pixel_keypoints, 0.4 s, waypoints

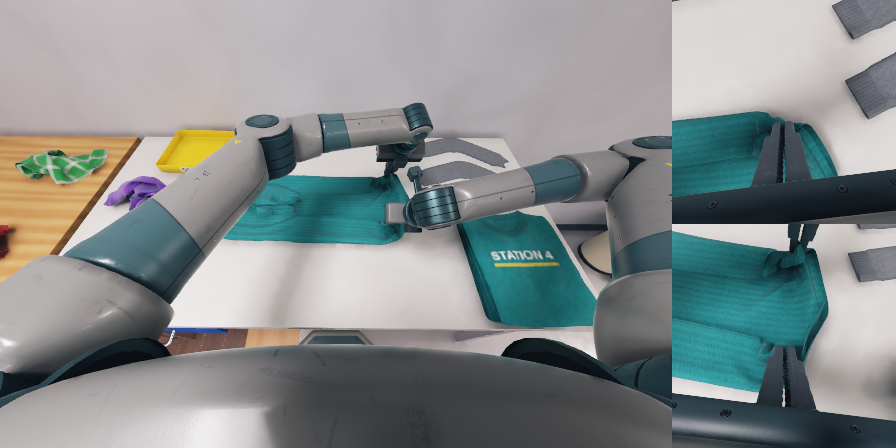R 182 -17 673, 0 5 100, 100 0 0, 4. L 183 -178 777, 0 22 98, 100 0 0, 4. Base. Head 0 57. Camera 1436, 0 -54 -84

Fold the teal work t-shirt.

R569479477550486481562486481 L557388480551417483547417483 B500500500 E500500
